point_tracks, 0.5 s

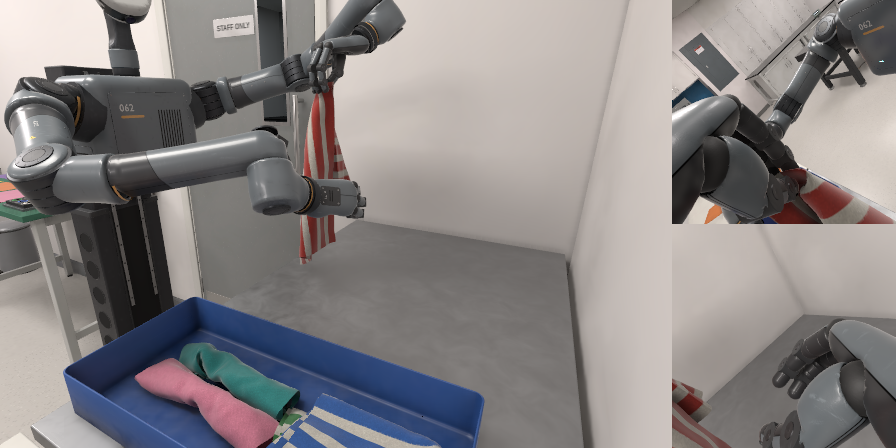R 1 -51 763, -4 11 99, 100 -1 4, 34, tips 16 22 124, 26 72 125, 6 72 125, -15 72 121. L -33 -303 825, -29 95 13, 80 17 58, 0, tips 16 -42 122, 24 -56 124, 6 -58 124, -13 -52 121. Base. Camera 1260, 0 -95 -32
0: (338.0, 186.5, 0.644)
1: (322.5, 198.7, 0.762)
2: (348.3, 198.4, 0.764)
3: (0.016, 0.022, 0.124)
4: (0.026, 0.072, 0.125)
5: (0.006, 0.072, 0.125)
6: (-0.015, 0.072, 0.121)
10: (336.1, 33.0, 0.809)
11: (324.1, 89.2, 0.830)
12: (316.7, 85.8, 0.819)
13: (0.016, -0.042, 0.122)
14: (0.024, -0.056, 0.124)
15: (0.006, -0.058, 0.124)
16: (-0.013, -0.052, 0.121)
base: (0.000, 0.000, 0.000)

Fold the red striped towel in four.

0: (337.8, 186.1, 0.644)
1: (322.5, 198.4, 0.763)
2: (348.2, 198.1, 0.764)
10: (335.7, 33.0, 0.808)
11: (323.8, 89.1, 0.831)
12: (316.3, 85.7, 0.819)
13: (0.019, -0.057, 0.116)
14: (0.023, -0.046, 0.120)
15: (0.006, -0.053, 0.122)
